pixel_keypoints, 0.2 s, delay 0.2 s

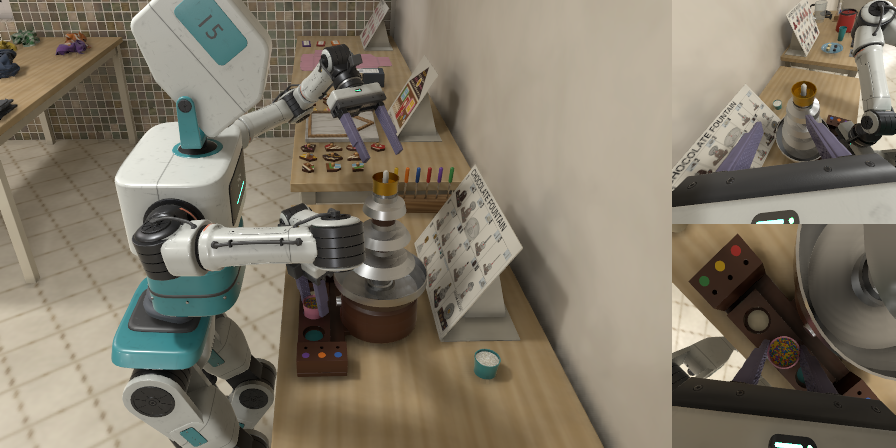R -51 195 1344, 12 79 61, 67 39 -64, 55. L 103 -164 1258, 39 89 -23, -86 27 -44, 80. Base. Camera 910, 0 -86 -51

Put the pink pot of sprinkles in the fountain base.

R470564500466605505491632496 L521329509525401509560388510 B500500500
